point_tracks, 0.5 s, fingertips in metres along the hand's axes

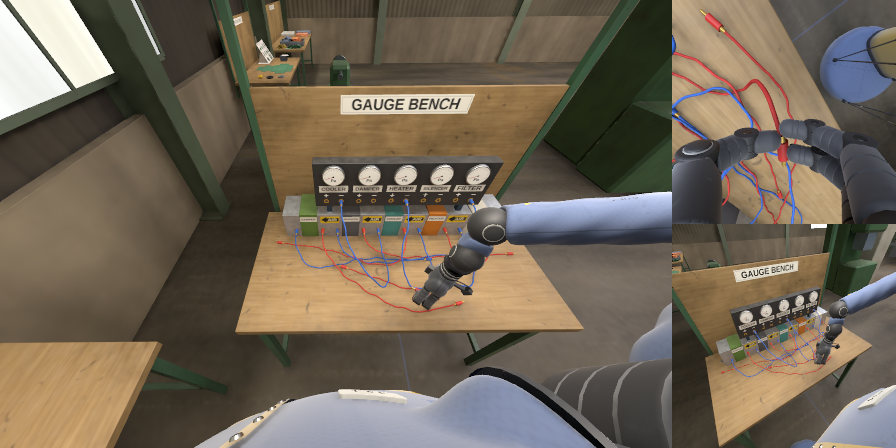R 301 242 776, -11 60 79, -60 59 -54, 2, tips 0 -15 159, 15 4 160, -15 14 160. Base. Camera 880, -1 -68 -73
0: (438.5, 278.9, 0.682)
1: (423.1, 290.6, 0.782)
2: (420.7, 295.3, 0.771)
3 thumb: (0.000, -0.015, 0.159)
4 index: (0.015, 0.004, 0.160)
5 middle: (-0.015, 0.014, 0.160)
base: (0.000, 0.000, 0.000)

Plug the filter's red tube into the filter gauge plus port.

0: (480.2, 266.0, 0.662)
1: (460.2, 279.4, 0.763)
2: (456.9, 282.7, 0.755)
3 thumb: (0.000, -0.003, 0.152)
4 index: (0.015, -0.005, 0.154)
5 middle: (-0.015, 0.004, 0.155)
